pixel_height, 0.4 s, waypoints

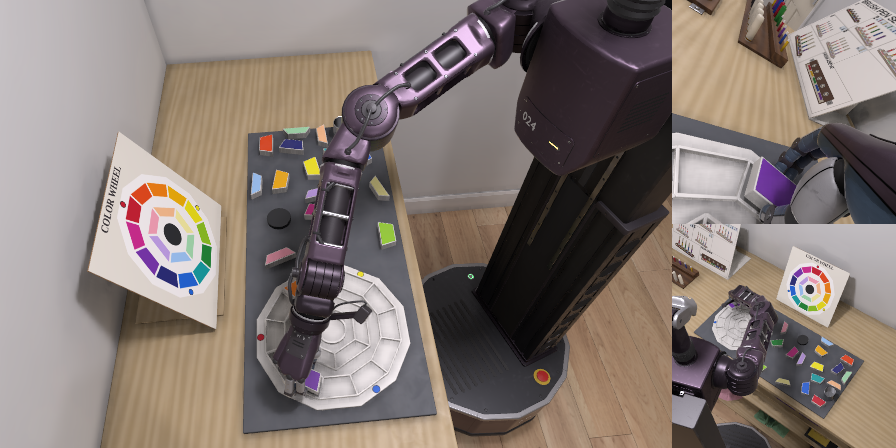R -65 848 296, 0 100 0, -44 0 -90, 27, tips 12 20 104, 20 59 105, 6 59 105, -9 35 47, -18 35 43. Base. Camera 893, -1 81 59, 100 2 0

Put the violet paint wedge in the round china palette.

R305378034500500500485t501513497i499493499m500494498r500500500l500500500 B500500500
